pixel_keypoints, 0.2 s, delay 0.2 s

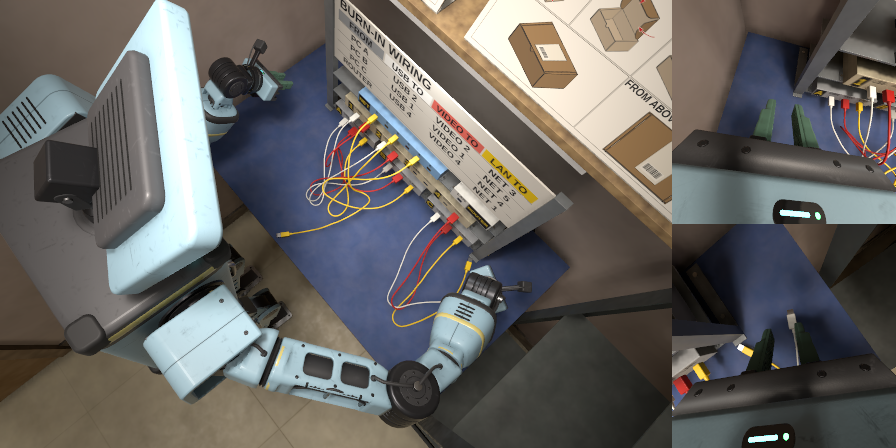R 419 171 1085, 47 11 87, 29 92 -27, 30. L -143 -398 1138, 54 -25 80, 65 73 -21, 24. Base. Camera 1166, 0 -28 -96

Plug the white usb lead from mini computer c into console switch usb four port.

R653608527656592524663619524 L418283500 B500500500
